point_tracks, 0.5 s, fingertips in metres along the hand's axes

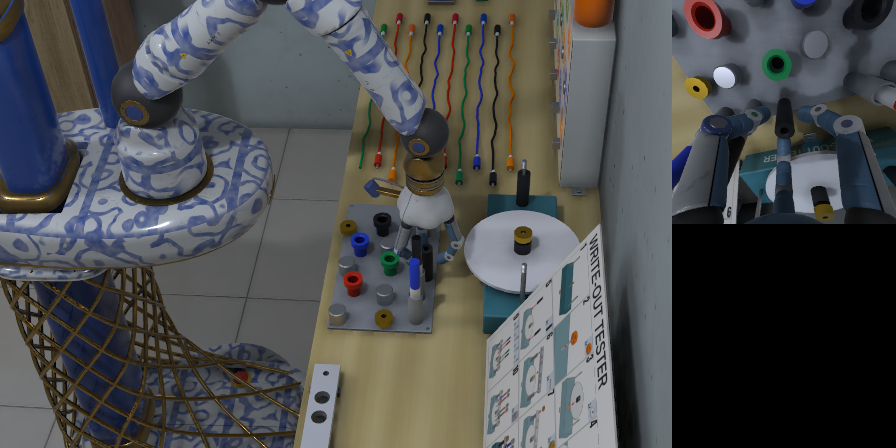R 148 47 1756, 7 72 69, 80 -45 40, 36, tips 0 -26 147, 23 13 147, -22 13 146. Base. Camera 1302, -7 -73 -68
0: (424.4, 197.3, 1.673)
1: (412.2, 259.3, 1.744)
2: (438.2, 243.5, 1.767)
3 thumb: (0.000, -0.026, 0.147)
4 index: (0.023, 0.013, 0.147)
5 middle: (-0.022, 0.013, 0.146)
base: (0.000, 0.000, 0.000)

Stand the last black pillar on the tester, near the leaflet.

0: (424.4, 197.3, 1.673)
1: (415.7, 257.2, 1.747)
2: (434.8, 245.6, 1.764)
3 thumb: (0.000, -0.018, 0.146)
4 index: (0.015, 0.008, 0.147)
5 middle: (-0.016, 0.010, 0.146)
